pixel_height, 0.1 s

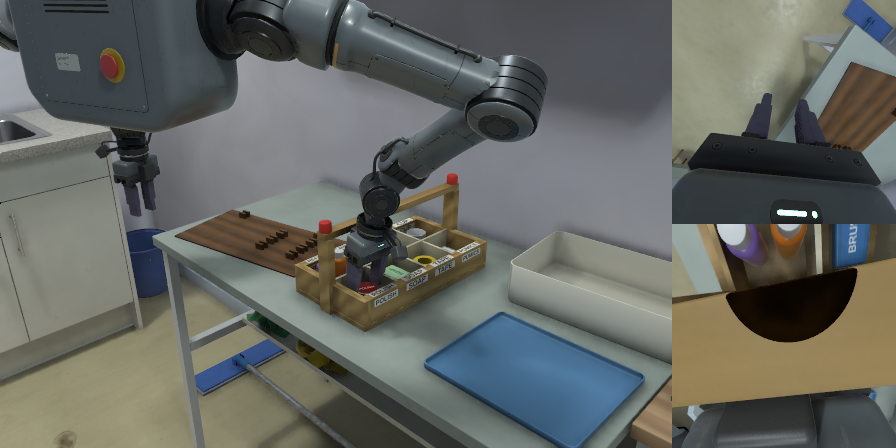R 42 600 1070, -13 98 15, 75 0 66, 55. L -474 520 1314, 0 100 0, 51 1 86, 34. Base. Camera 666, -1 40 92, 100 3 0

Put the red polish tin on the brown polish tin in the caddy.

R366270094500500500500 L142207147 B500500500
